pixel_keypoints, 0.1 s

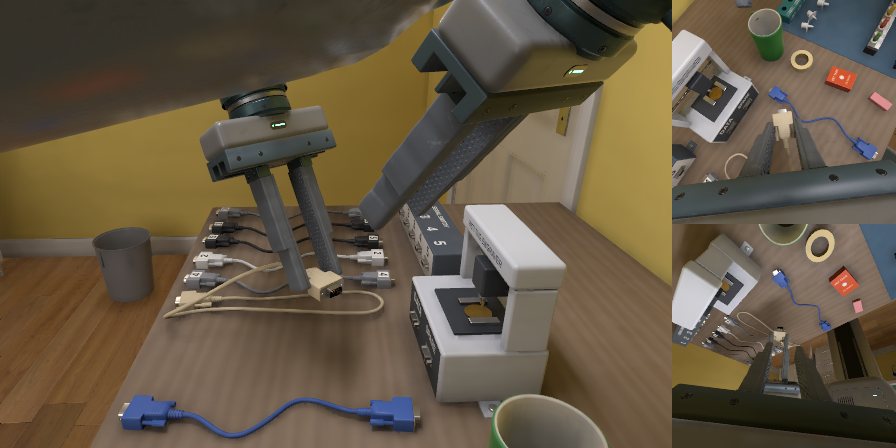R 49 -17 368, -42 54 73, -76 23 -61, 36. L -23 50 500, 32 95 3, -75 27 -60, 31. Camera 373, 0 -92 -40

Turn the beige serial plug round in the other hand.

R642390490555487512496472532 L433372484442550485462545438
